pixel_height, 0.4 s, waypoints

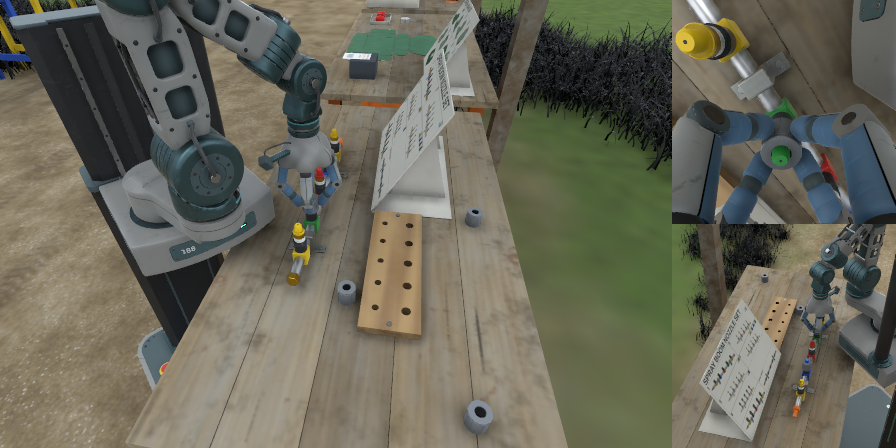R -65 490 658, 0 100 0, -3 0 100, 28, tips 0 -25 156, 21 0 156, 0 22 157, -25 0 157. Base. Camera 588, -1 65 76, 100 2 0

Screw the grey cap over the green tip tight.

R309198099499604500485t500511495i481500490m500478488r520500491 B500500500
